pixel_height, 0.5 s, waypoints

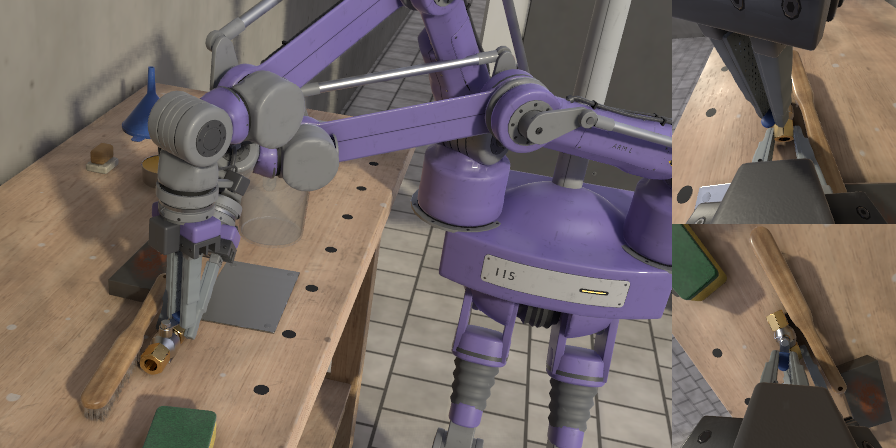R -133 587 862, -3 100 -2, -73 0 68, 14. L -140 620 882, -18 69 -70, -98 -3 22, 26. Camera 641, 4 46 89, 100 -9 0

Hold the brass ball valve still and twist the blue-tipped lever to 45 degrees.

R183315054500532499486 L176325020500499500474
